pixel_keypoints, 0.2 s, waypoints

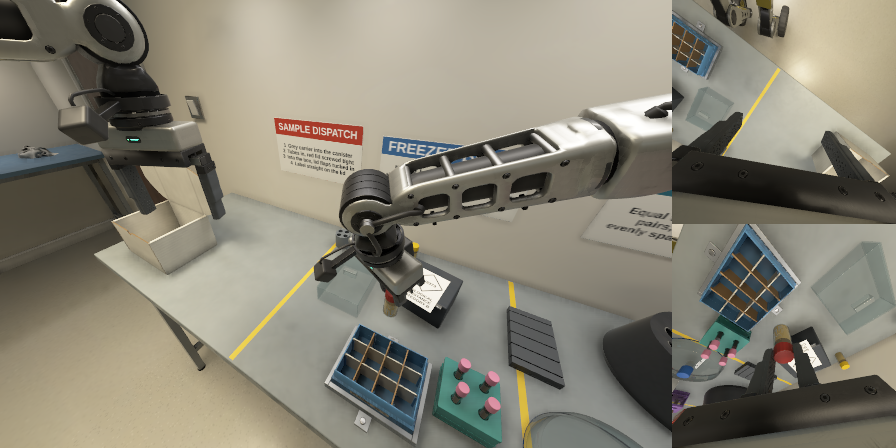R 100 120 395, 31 69 66, -49 -47 73, 26. L -240 -26 348, 0 84 55, -99 -7 10, 110. Base. Camera 481, 0 -84 -55

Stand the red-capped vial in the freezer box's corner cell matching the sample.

R513569517536637521523612509 L309350500308470500384478500 B500500500
